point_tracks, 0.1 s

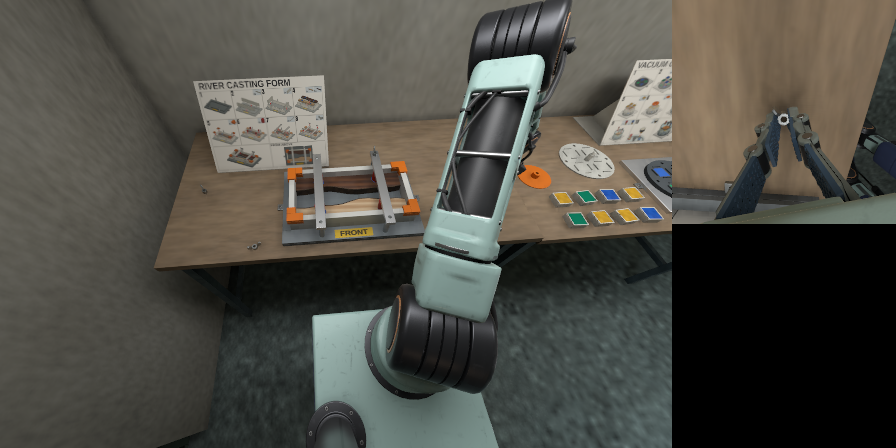R 425 -54 832, 0 53 85, 42 77 -48, 14. Base. Head -5 58. Camera 1552, 0 -53 -85
0: (482.6, 182.1, 0.731)
1: (461.2, 202.7, 0.840)
2: (468.1, 210.3, 0.824)
base: (0.000, 0.000, 0.000)
head: (-0.086, 1.011)

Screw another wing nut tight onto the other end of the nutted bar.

0: (481.6, 183.8, 0.710)
1: (460.7, 206.5, 0.816)
2: (465.9, 210.6, 0.808)
